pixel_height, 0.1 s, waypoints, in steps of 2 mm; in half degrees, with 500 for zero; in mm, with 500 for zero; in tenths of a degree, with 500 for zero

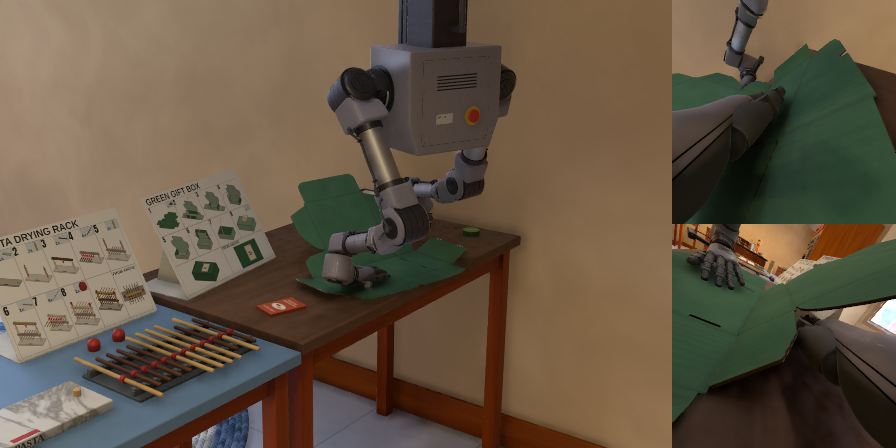R 152 931 2785, -18 93 -32, -85 -31 -43, 29, tips 57 103 75, 30 143 97, 5 151 106, -20 145 97, -44 122 86. L 92 950 2480, 17 92 35, -42 39 -82, 24, tips 56 -104 74, 30 -138 102, 5 -148 107, -19 -139 104, -45 -123 84. Base. Camera 1707, 0 28 96, 100 0 0

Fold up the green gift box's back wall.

R380256390503490504502t505498499i500500500m500503496r500499501l500500500 L367303370489499504485i499510508m500518513r500502501l500499499 B500500500
